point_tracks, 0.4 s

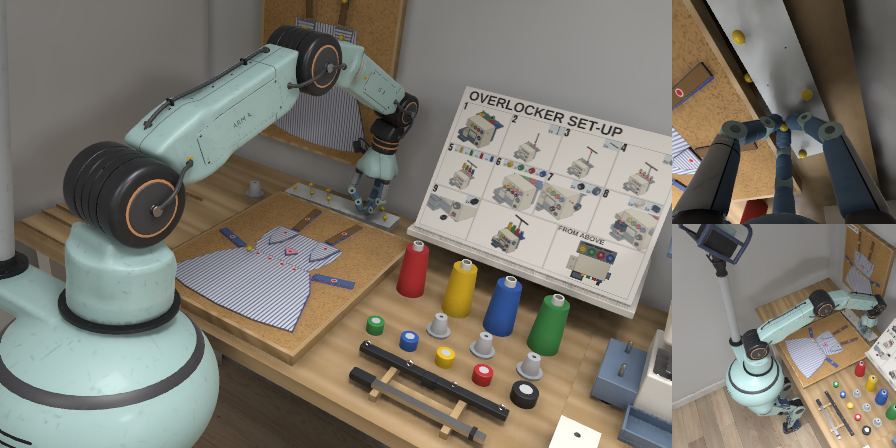R 70 -40 1403, -24 85 47, 97 18 17, 5, tips 0 -11 146, 9 6 146, -9 5 146. Base. Camera 668, 9 -87 -49
0: (378.6, 160.2, 1.347)
1: (359.5, 205.2, 1.401)
2: (369.9, 207.2, 1.405)
3: (0.000, -0.011, 0.146)
4: (0.009, 0.006, 0.146)
5: (-0.009, 0.005, 0.146)
base: (0.000, 0.000, 0.000)

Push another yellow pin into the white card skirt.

0: (378.5, 161.4, 1.348)
1: (359.6, 206.3, 1.403)
2: (369.9, 208.2, 1.407)
3: (0.000, 0.006, 0.136)
4: (-0.012, -0.006, 0.132)
5: (0.011, -0.006, 0.132)
